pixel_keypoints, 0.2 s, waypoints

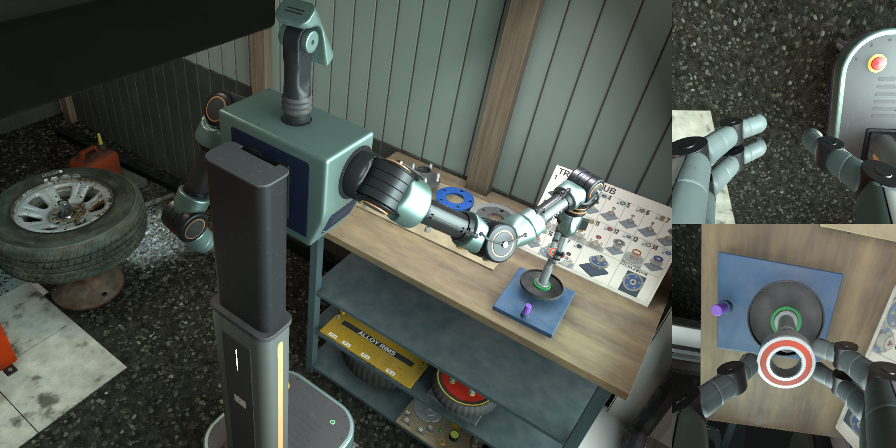R 625 81 1563, -6 78 62, 40 -55 73, 42, tips 0 -29 145, 12 30 147, -12 30 146. L -371 272 1939, -17 73 66, 72 55 -42, 30, tips 0 24 145, 12 -23 147, -12 -23 147. Base. Camera 2028, 6 -78 -62

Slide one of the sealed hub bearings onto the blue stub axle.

R729489502716546505717532498t500517495i500487497m500486497 L396580502400621500389605503t500500500i500500500m500500500 B500502501
